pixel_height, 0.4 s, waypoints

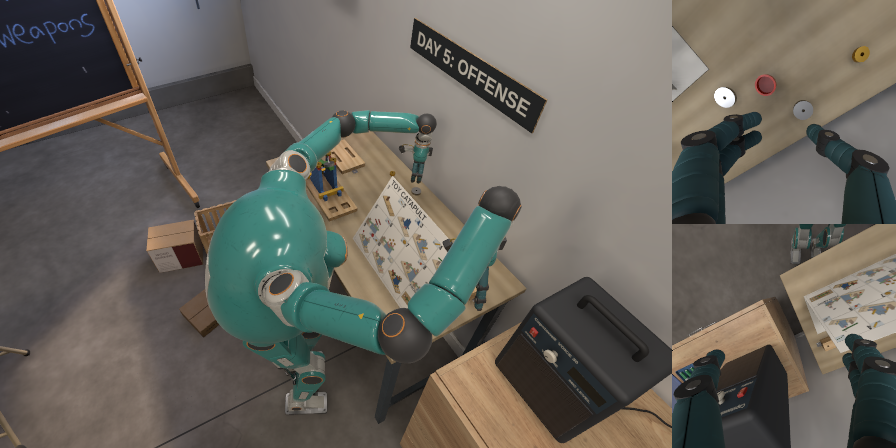R 302 775 525, 0 100 0, -9 0 100, 126, tips 0 -75 146, 12 74 147, -12 74 147. L 314 1070 1211, -1 100 -1, 19 2 98, 49, tips 0 33 145, 12 -32 147, -12 -32 147. Base. Camera 1204, 0 75 66, 100 1 0

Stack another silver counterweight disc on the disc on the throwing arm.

R468275429500500500500m500500500 L417181060500501500501t500499500i500501500m500500500 B500500500
